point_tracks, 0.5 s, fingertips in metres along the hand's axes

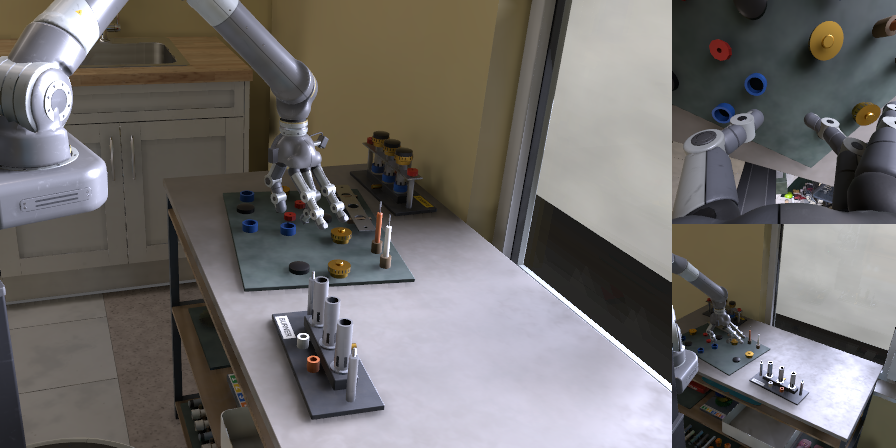R -95 -33 1654, -3 92 39, 70 29 -65, 55, tips 0 -40 176, 30 125 157, 0 38 178, -30 124 157. Base. Camera 759, 6 -91 -42
0: (292.3, 156.2, 1.607)
1: (280.7, 203.4, 1.678)
2: (303.4, 213.0, 1.629)
3 thumb: (0.000, -0.040, 0.176)
4 index: (0.030, 0.125, 0.157)
5 middle: (0.000, 0.038, 0.178)
6 ring: (-0.030, 0.124, 0.157)
base: (0.000, 0.000, 0.000)

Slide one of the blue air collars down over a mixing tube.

0: (288.3, 162.0, 1.671)
1: (278.2, 207.0, 1.743)
2: (298.7, 216.7, 1.692)
3 thumb: (0.000, -0.040, 0.175)
5 middle: (0.000, 0.039, 0.178)
